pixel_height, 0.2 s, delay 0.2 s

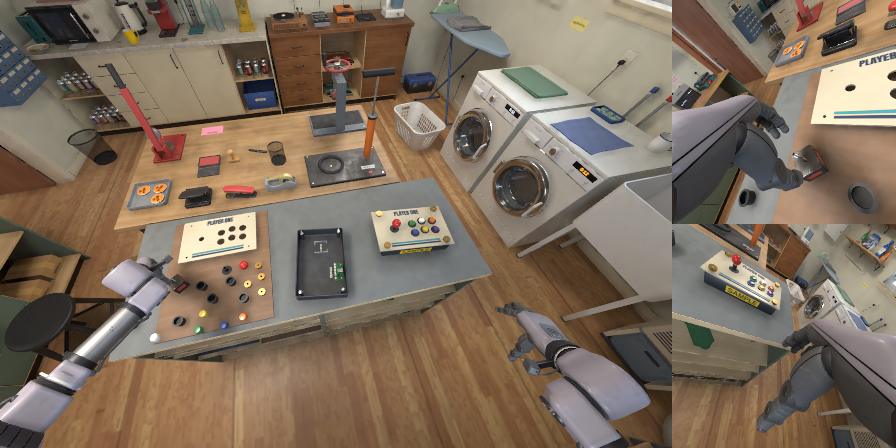R 459 661 81, 0 100 0, 20 0 98, 96, tips 15 -12 123, 26 105 124, 5 106 125, -16 106 122, -40 102 103. L -588 734 264, 0 100 0, 80 0 -61, 59, tips 15 -10 124, 24 -84 126, 5 -84 125, -11 -40 66, -27 -38 60. Base. Head 11 57. Camera 855, 0 84 54, 100 0 0

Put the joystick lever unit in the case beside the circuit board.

R507331194 L166277097500494500500t500501500i500500500m500500500r500500500l500500500 B500500500 E499500
